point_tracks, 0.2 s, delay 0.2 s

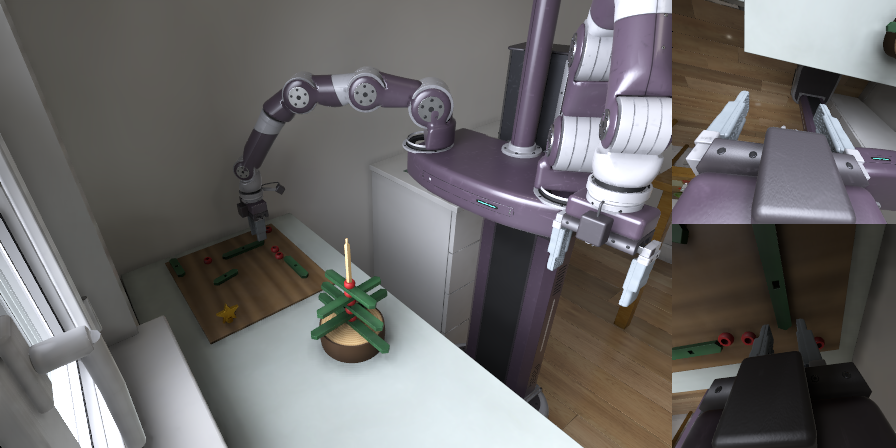R -240 28 1327, 6 85 52, -56 -41 72, 35. L 367 76 616, 6 85 52, -58 -39 72, 94. Base. Camera 1529, -6 -85 -52
0: (251.5, 198.1, 1.264)
1: (261.5, 236.0, 1.306)
2: (253.8, 228.5, 1.347)
10: (612.3, 202.3, 0.554)
11: (552.4, 257.7, 0.657)
12: (632.2, 295.8, 0.575)
base: (0.000, 0.000, 0.000)

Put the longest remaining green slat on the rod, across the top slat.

0: (252.4, 202.5, 1.272)
1: (262.3, 240.0, 1.314)
2: (254.6, 232.4, 1.354)
10: (612.3, 202.3, 0.554)
11: (552.4, 257.7, 0.657)
12: (632.2, 295.7, 0.575)
